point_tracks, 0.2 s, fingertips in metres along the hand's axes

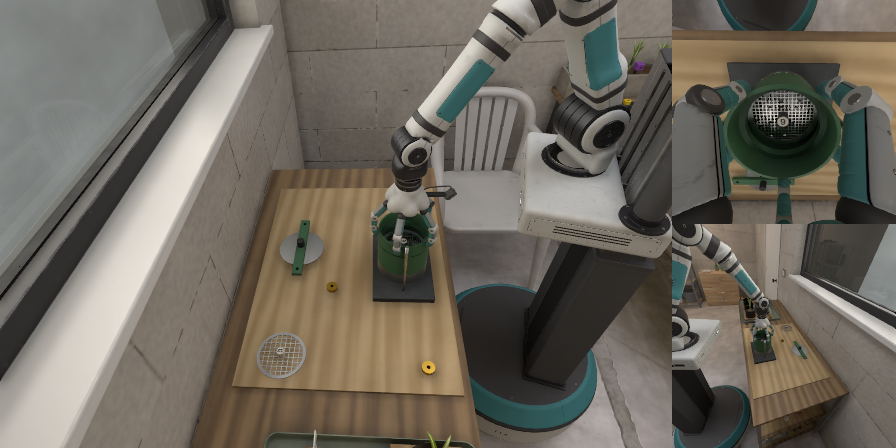R 174 15 1017, 7 71 70, -84 42 -34, 124, tips 0 -71 147, 66 -22 146, 41 56 146, -41 57 147, -68 -22 146. Base. Camera 903, -6 -71 -70
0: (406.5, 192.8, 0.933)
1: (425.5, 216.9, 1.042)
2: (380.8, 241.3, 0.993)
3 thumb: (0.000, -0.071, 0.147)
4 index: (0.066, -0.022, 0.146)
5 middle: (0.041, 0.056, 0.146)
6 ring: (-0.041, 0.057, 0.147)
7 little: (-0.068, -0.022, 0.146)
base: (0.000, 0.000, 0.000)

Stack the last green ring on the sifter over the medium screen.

0: (406.2, 193.9, 0.935)
1: (423.1, 219.0, 1.042)
2: (383.0, 240.9, 0.997)
3 thumb: (0.000, -0.054, 0.147)
4 index: (0.038, -0.012, 0.144)
5 middle: (0.024, 0.033, 0.144)
6 ring: (-0.025, 0.036, 0.146)
7 little: (-0.040, -0.012, 0.145)
